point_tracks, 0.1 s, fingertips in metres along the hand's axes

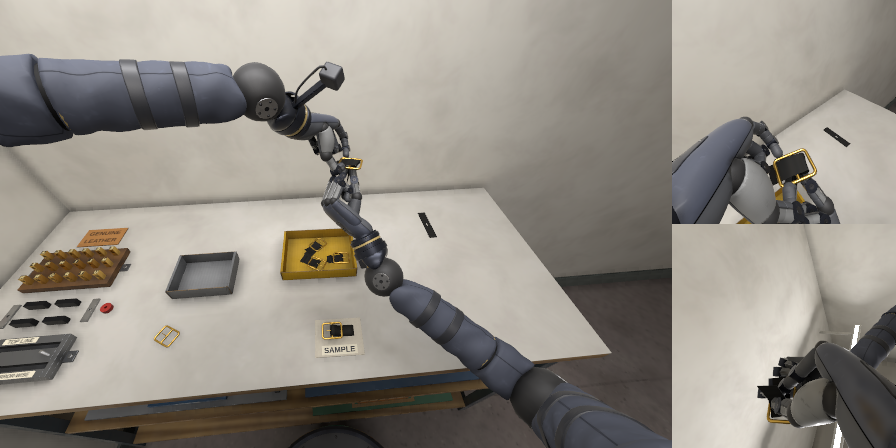R 24 -106 537, 19 -97 16, -98 -20 -8, 0, tips 14 38 125, 17 51 125, 7 45 65, -10 42 58, -22 41 53. L 18 -121 535, 45 70 56, -24 69 -68, 21, tips 18 -22 107, 17 -70 108, 6 -45 63, -10 -43 57, -22 -42 51. Base. Head 0 46. Camera 620, 0 -69 -72
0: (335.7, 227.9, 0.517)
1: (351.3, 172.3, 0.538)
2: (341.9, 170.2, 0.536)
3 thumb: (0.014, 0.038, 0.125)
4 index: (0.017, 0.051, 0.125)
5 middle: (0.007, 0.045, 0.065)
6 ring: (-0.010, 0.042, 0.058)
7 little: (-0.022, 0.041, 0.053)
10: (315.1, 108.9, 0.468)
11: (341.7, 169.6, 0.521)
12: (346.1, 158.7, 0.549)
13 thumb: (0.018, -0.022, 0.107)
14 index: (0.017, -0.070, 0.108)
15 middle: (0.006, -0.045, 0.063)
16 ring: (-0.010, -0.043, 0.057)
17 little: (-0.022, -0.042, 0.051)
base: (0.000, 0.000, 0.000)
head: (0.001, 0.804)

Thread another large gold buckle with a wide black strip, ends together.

0: (342.9, 229.1, 0.515)
1: (354.0, 172.0, 0.534)
2: (344.0, 170.9, 0.535)
3 thumb: (0.016, 0.048, 0.122)
4 index: (0.018, 0.043, 0.123)
6 ring: (-0.011, 0.042, 0.058)
7 little: (-0.021, 0.041, 0.053)
10: (315.3, 108.9, 0.468)
11: (342.7, 167.5, 0.526)
12: (345.5, 160.7, 0.543)
13 thumb: (0.018, -0.028, 0.104)
14 index: (0.018, -0.061, 0.105)
17 little: (-0.022, -0.042, 0.052)
